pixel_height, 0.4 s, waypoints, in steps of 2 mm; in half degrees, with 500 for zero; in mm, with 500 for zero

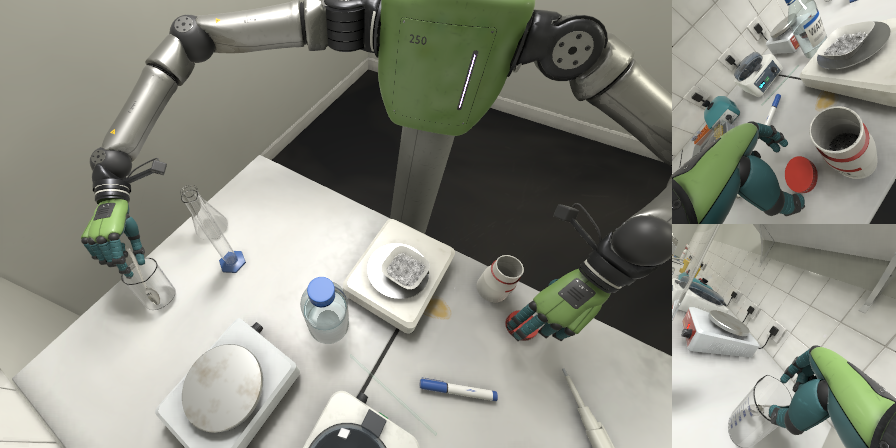R -444 577 313, 15 84 -52, 10 -54 -84, 21, tips 15 20 124, 15 71 126, 6 43 73, -9 40 66, -21 40 59. L 337 633 212, 1 100 0, 83 -1 55, 70, tips 15 -4 125, 24 -90 126, 6 -89 125, -10 -40 67, -22 -39 60. Camera 1593, -4 82 57, 100 5 0

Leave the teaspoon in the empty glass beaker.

R130258513501500500497t500503500i500500500m499501501r500500500l500500500 L526319468500500501501t500500500i500499500m500501500r500500500l500500499
